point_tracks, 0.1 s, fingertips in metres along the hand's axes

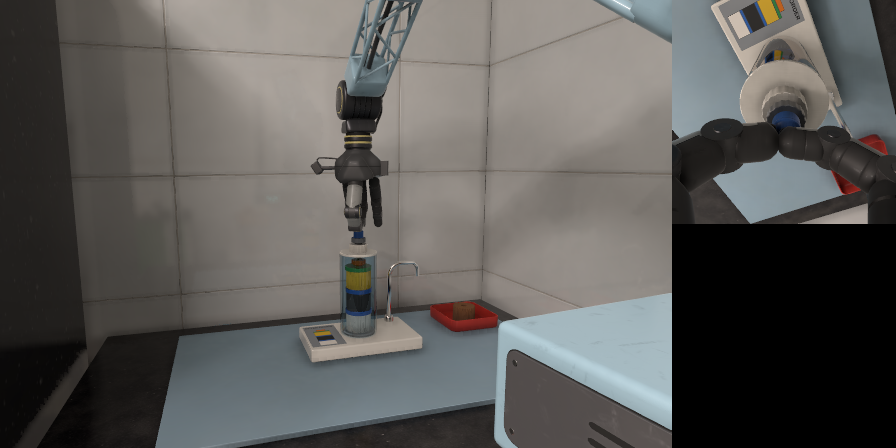R 49 15 966, 1 99 14, 21 -14 97, 0, tips 0 -15 155, 30 116 164, 0 5 155, -30 115 165. Camera 415, -1 -99 -13
0: (357.2, 174.6, 0.949)
1: (356.4, 230.4, 0.956)
2: (357.9, 228.9, 0.976)
3 thumb: (0.000, -0.015, 0.155)
4 index: (0.030, 0.116, 0.164)
5 middle: (0.000, 0.005, 0.155)
6 ring: (-0.030, 0.115, 0.165)

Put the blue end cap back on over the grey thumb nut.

0: (357.5, 165.8, 0.946)
1: (354.8, 223.5, 0.928)
2: (360.3, 219.0, 0.998)
3 thumb: (0.000, -0.048, 0.175)
4 index: (0.030, 0.122, 0.160)
5 middle: (0.000, 0.044, 0.176)
6 ring: (-0.030, 0.124, 0.158)
